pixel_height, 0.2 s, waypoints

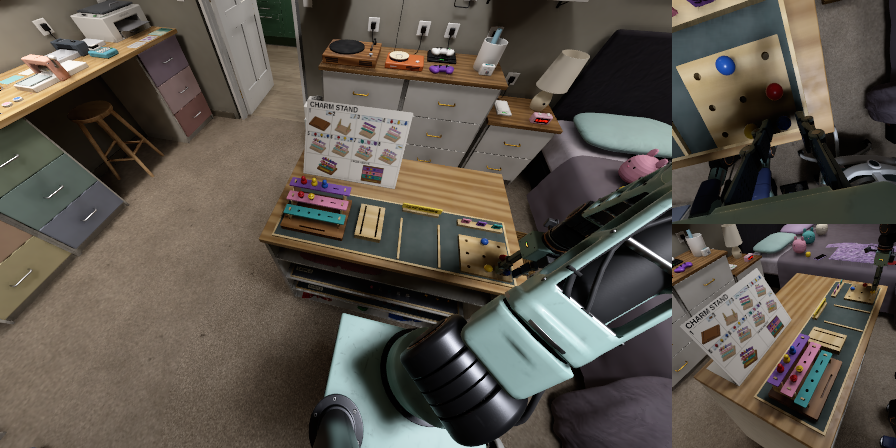R 557 679 279, 0 100 0, 97 0 -24, 40. Base. Camera 730, 0 83 56, 100 0 0

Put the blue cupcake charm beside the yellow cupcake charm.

R508269051500499499460 B500500500
